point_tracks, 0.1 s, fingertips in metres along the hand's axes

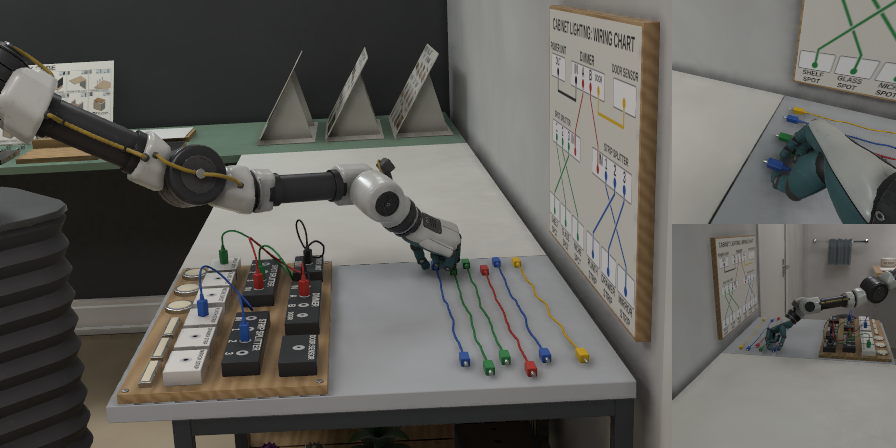R 183 71 1776, 5 68 73, 100 -6 -1, 12, tips 15 28 124, 15 66 125, 7 44 74, -10 40 66, -21 39 59. Base. Camera 1363, -6 -97 -25
0: (437.4, 216.5, 1.688)
1: (426.8, 262.3, 1.776)
2: (444.3, 261.3, 1.775)
3 thumb: (0.015, 0.028, 0.124)
4 index: (0.015, 0.066, 0.125)
5 middle: (0.007, 0.044, 0.074)
6 ring: (-0.010, 0.040, 0.066)
7 little: (-0.021, 0.039, 0.059)
base: (0.000, 0.000, 0.000)

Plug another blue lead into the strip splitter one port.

0: (437.2, 217.3, 1.689)
1: (428.1, 263.0, 1.777)
2: (442.9, 262.2, 1.776)
3 thumb: (0.015, 0.031, 0.124)
4 index: (0.016, 0.061, 0.125)
5 middle: (0.007, 0.043, 0.074)
